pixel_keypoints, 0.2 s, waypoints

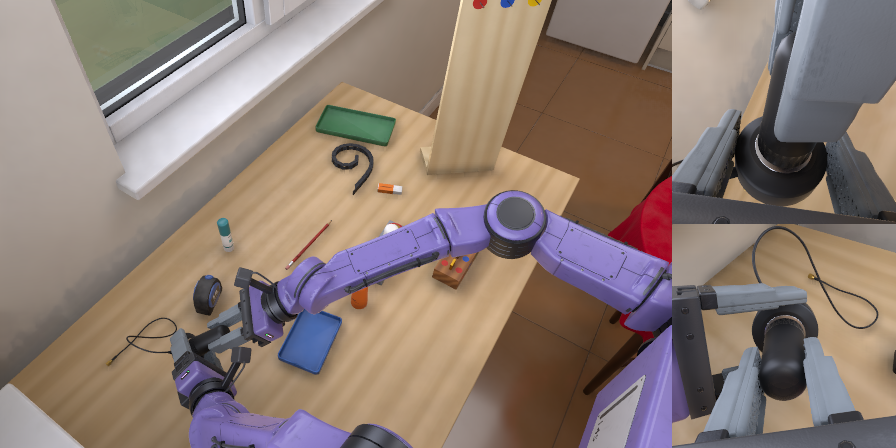R -209 198 914, -83 47 30, -20 -76 62, 32. L -258 223 934, -43 -41 81, 56 59 59, 64. Base. Camera 970, 1 -63 -78

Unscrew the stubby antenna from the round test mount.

R435624498383673509382658488 L372749499372695496343669502
